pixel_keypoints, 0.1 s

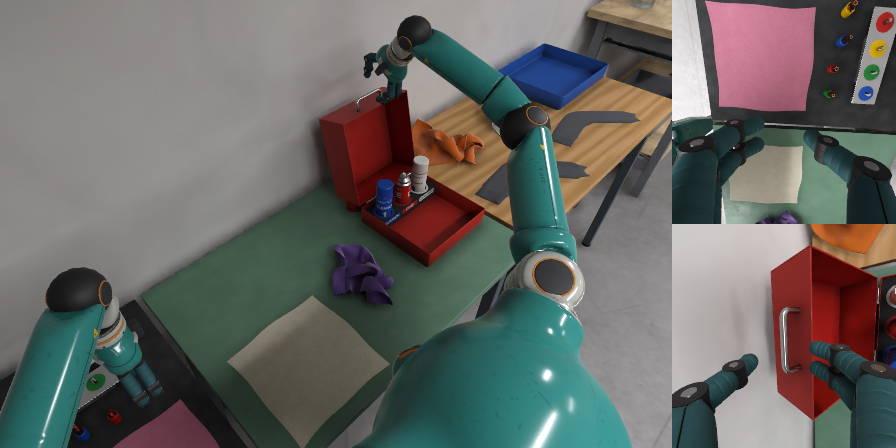R 102 -358 1182, -26 16 95, 56 83 1, 52, tips 0 -35 145, 12 34 146, -12 34 147. L -324 258 759, 3 71 70, -69 -50 53, 39, tips 0 29 146, 12 -28 147, -12 -28 147. Base. Camera 948, -2 -71 -70

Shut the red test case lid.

R555259504531277504545308504t500503500i500498500m500498500 L277674500295712502314752498t500500500i500500500m500500500 B500500500
